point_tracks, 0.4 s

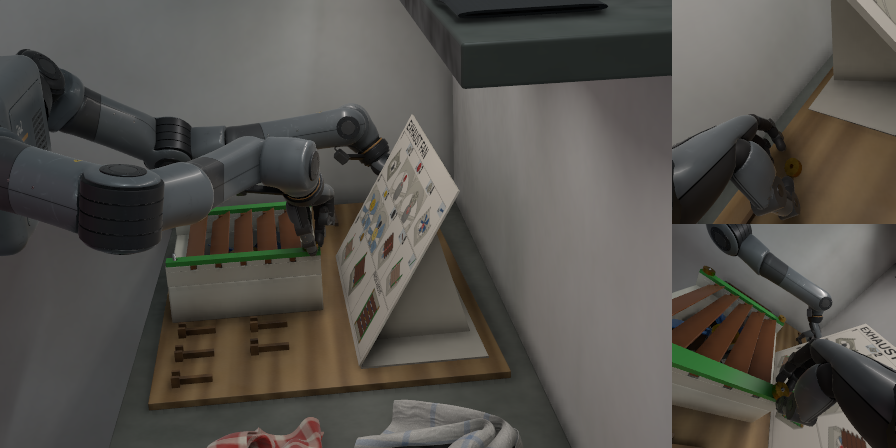R -42 30 1629, 10 87 48, 19 -49 85, 14, tips 11 32 122, 25 64 124, 6 63 125, -14 43 56. L 134 -4 1970, 5 93 36, -96 -6 29, 22, tips 17 -19 108, 26 -73 109, 6 -44 75, -13 -40 67. Base. Camera 741, -5 -93 -36
0: (300.5, 175.3, 1.571)
1: (306.7, 246.8, 1.615)
2: (311.1, 236.1, 1.644)
3: (0.011, 0.032, 0.122)
4: (0.025, 0.064, 0.124)
5: (0.006, 0.063, 0.125)
6: (-0.014, 0.043, 0.056)
10: (401.7, 162.6, 1.927)
11: (393.0, 220.4, 1.976)
12: (414.2, 221.6, 1.964)
13: (0.017, -0.019, 0.108)
14: (0.026, -0.073, 0.109)
15: (0.006, -0.044, 0.075)
16: (-0.013, -0.040, 0.067)
base: (0.000, 0.000, 0.000)

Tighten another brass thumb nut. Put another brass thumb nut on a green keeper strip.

0: (300.0, 168.2, 1.565)
1: (305.7, 241.2, 1.606)
2: (310.9, 229.0, 1.639)
3: (0.010, 0.029, 0.122)
4: (0.025, 0.066, 0.124)
5: (0.006, 0.066, 0.125)
6: (-0.013, 0.042, 0.056)
10: (402.4, 173.0, 1.935)
11: (395.0, 230.4, 1.983)
12: (413.3, 231.5, 1.972)
13: (0.017, -0.024, 0.108)
14: (0.026, -0.069, 0.109)
